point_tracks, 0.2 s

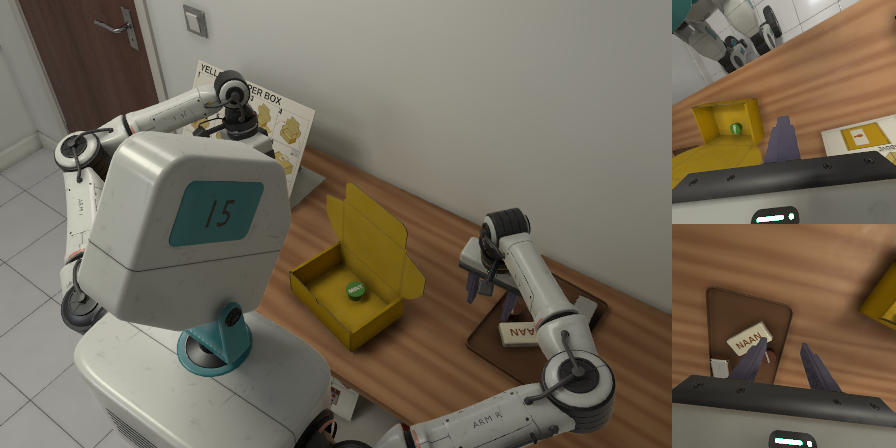R 304 161 1201, 9 59 80, -82 -41 40, 63. L -159 -48 1299, 15 81 57, -62 -37 69, 0. Base. Camera 1064, 0 -69 -72
0: (495.0, 271.9, 1.105)
1: (507.1, 313.5, 1.185)
2: (469.0, 294.2, 1.218)
10: (248.0, 151.9, 1.230)
11: (258.6, 198.9, 1.306)
12: (263.6, 202.1, 1.292)
base: (0.000, 0.000, 0.000)

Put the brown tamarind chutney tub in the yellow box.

0: (516.2, 260.9, 1.129)
1: (525.5, 303.6, 1.208)
2: (486.9, 285.9, 1.239)
10: (248.0, 151.8, 1.230)
11: (258.6, 198.9, 1.305)
12: (263.6, 202.1, 1.292)
